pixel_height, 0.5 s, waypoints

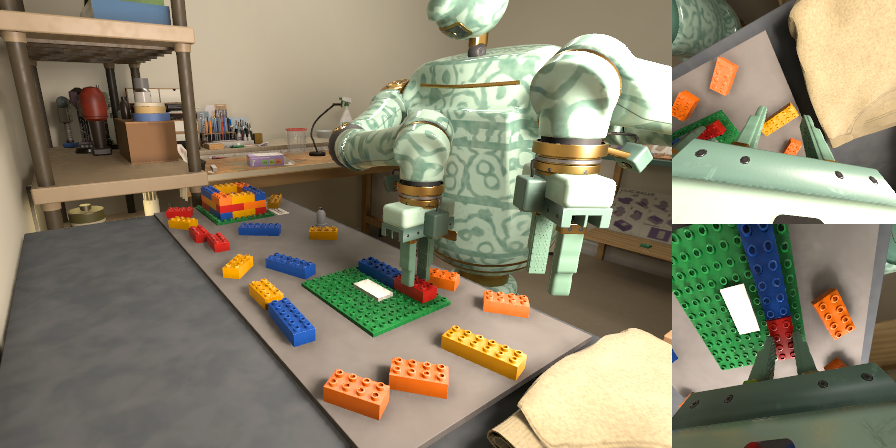R 128 272 590, 1 100 0, 81 -1 58, 24. L 247 196 431, 0 100 0, -5 0 -100, 48. Base. Camera 323, 0 30 95, 100 0 0

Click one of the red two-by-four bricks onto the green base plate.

R413281039500502500476 L546273126500500500500 B500500500
